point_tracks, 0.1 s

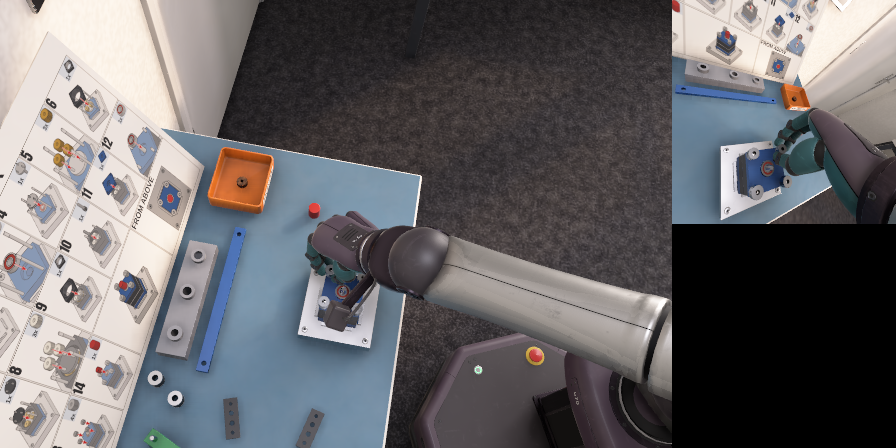R -6 66 874, -5 44 90, -69 -67 28, 7, tips 16 36 125, 24 58 125, 7 58 125, -10 43 56, -22 42 51. Base. Camera 925, 6 -42 -91
0: (335.6, 233.8, 0.767)
1: (337.4, 276.0, 0.870)
2: (324.5, 263.2, 0.878)
3: (0.016, 0.036, 0.125)
4: (0.024, 0.058, 0.125)
5: (0.007, 0.058, 0.125)
6: (-0.010, 0.043, 0.056)
7: (-0.022, 0.042, 0.051)
base: (0.000, 0.000, 0.000)

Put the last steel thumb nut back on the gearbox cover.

0: (334.2, 235.7, 0.765)
1: (331.3, 276.2, 0.869)
2: (328.0, 263.3, 0.877)
3: (0.018, 0.046, 0.122)
4: (0.023, 0.053, 0.123)
5: (0.006, 0.053, 0.124)
6: (-0.011, 0.043, 0.057)
7: (-0.021, 0.042, 0.051)
